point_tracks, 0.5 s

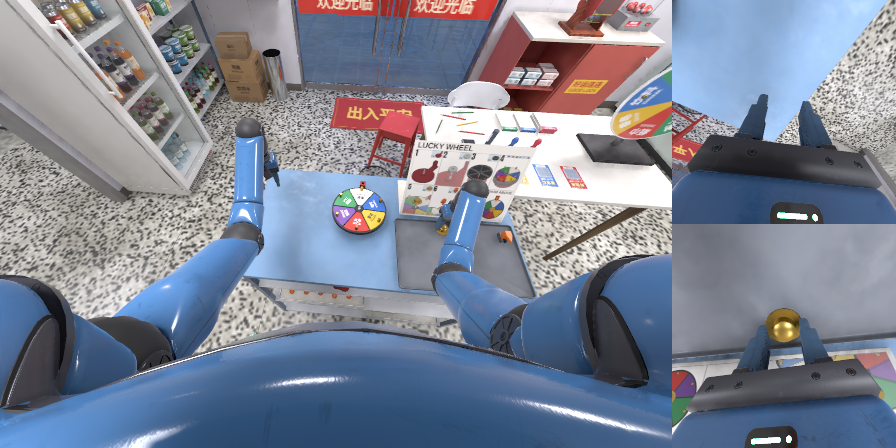R 434 9 896, 0 50 86, -100 -1 0, 43. L -244 -151 832, 0 50 87, -97 23 -13, 44. Base. Camera 809, 0 -50 -87
0: (457.7, 208.5, 0.793)
1: (451.2, 225.4, 0.896)
2: (435.6, 225.2, 0.896)
10: (259.8, 158.2, 0.728)
11: (260.5, 184.2, 0.828)
12: (277.9, 180.7, 0.836)
base: (0.000, 0.000, 0.000)

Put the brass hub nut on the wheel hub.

0: (456.8, 209.4, 0.798)
1: (445.6, 225.9, 0.902)
2: (439.9, 225.9, 0.902)
10: (259.7, 158.2, 0.728)
11: (260.5, 184.2, 0.828)
12: (277.8, 180.7, 0.836)
